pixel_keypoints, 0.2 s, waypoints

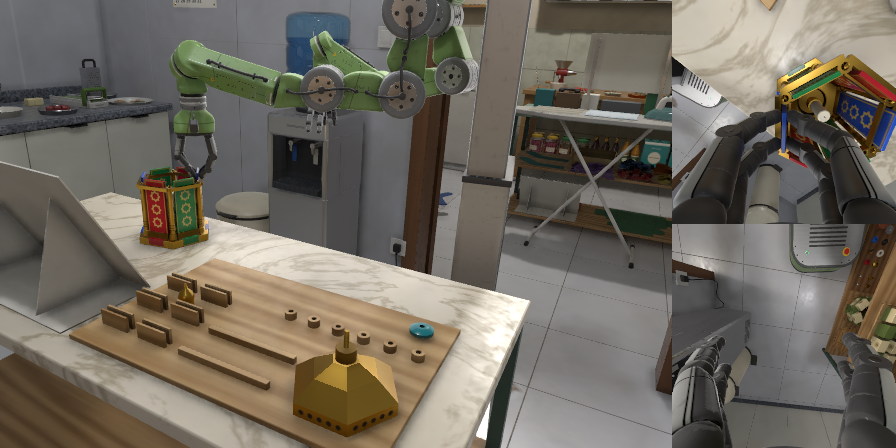R -47 -332 1729, -3 94 35, -33 32 -89, 126, tips 18 -74 147, 18 74 147, -18 74 147, -18 -74 147. L -335 -128 1242, -3 93 35, -98 5 -21, 3, tips 19 10 147, 18 -10 147, -18 -10 147, -18 9 147. Base. Camera 1315, 3 -94 -35

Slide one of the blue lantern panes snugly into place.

R486297500i500500500 L358345500355420499369419500t500502499i500499499m500499499r500502499 B500500500
